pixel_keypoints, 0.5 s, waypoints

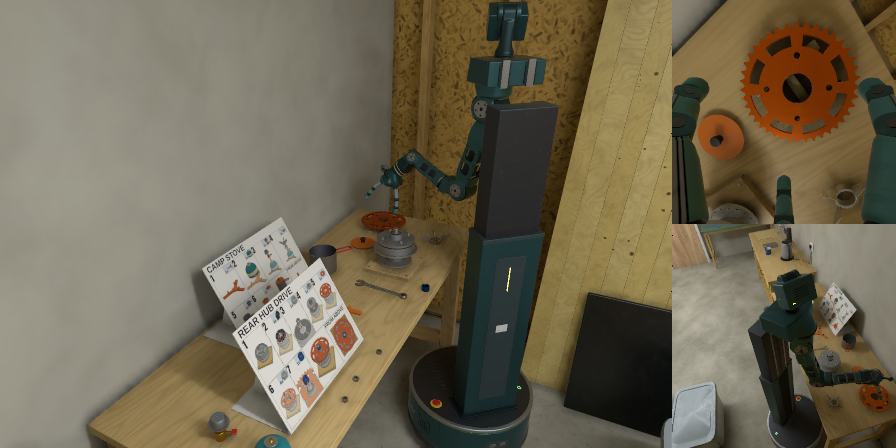R 227 -107 2229, -18 80 57, 98 20 2, 148, tips 0 -87 152, 75 43 152, -75 43 152. Base. Camera 996, -2 -91 -42

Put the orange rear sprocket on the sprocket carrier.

R554439553536473551570476538t500501500i500500500m500500500 B500500500
